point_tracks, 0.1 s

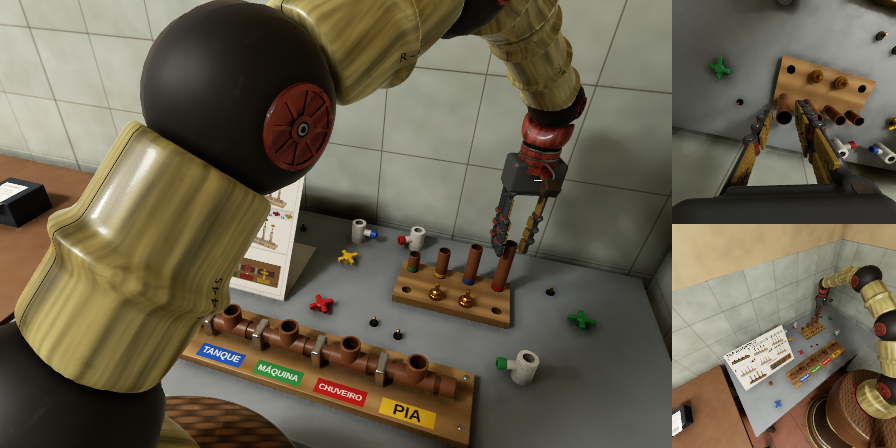R 342 35 841, -2 83 56, -100 -4 2, 37. Base. Camera 638, 2 -82 -57
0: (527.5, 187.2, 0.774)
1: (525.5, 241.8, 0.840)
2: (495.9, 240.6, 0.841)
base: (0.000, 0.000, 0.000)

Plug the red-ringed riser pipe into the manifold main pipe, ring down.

0: (526.4, 191.3, 0.779)
1: (524.0, 245.0, 0.846)
2: (495.8, 243.9, 0.847)
